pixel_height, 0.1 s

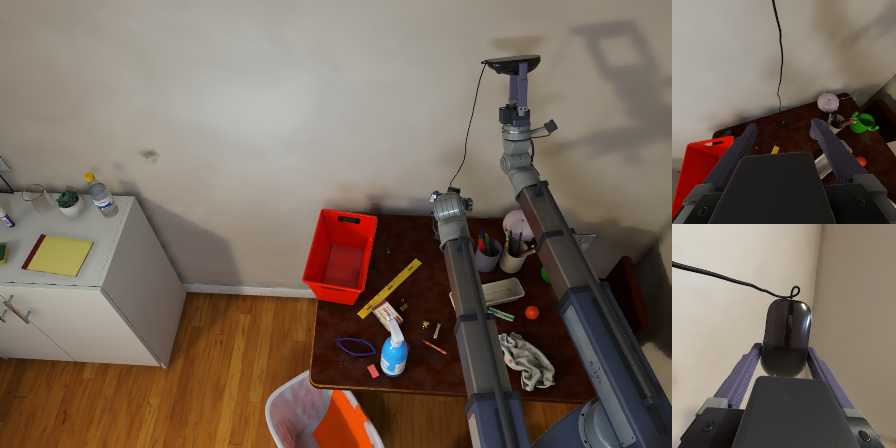R 408 823 1034, -8 -86 50, -3 -50 -87, 64. L 294 1191 931, 22 69 69, 95 0 -30, 80. Camera 1677, -2 81 58, 100 3 0

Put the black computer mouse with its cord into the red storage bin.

R521055882500500500490 L453190514
